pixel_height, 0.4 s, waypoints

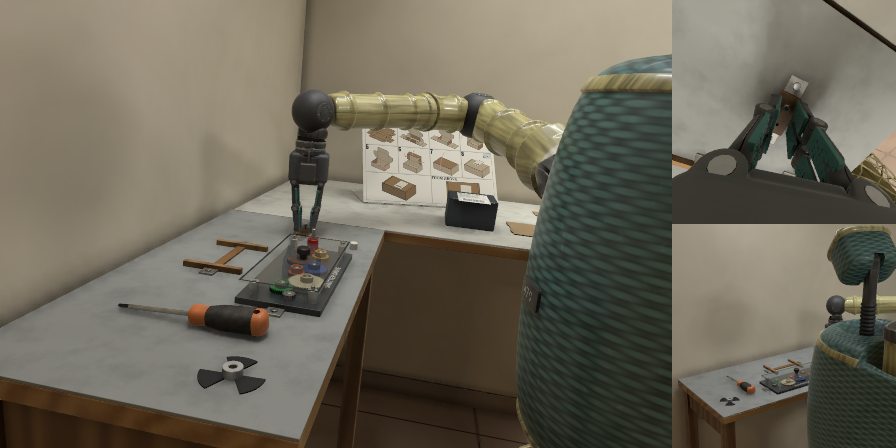R -42 264 1030, 1 100 0, 100 -1 -2, 19. Base. Camera 293, 2 25 97, 100 -9 0

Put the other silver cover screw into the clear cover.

R304220029500500500489
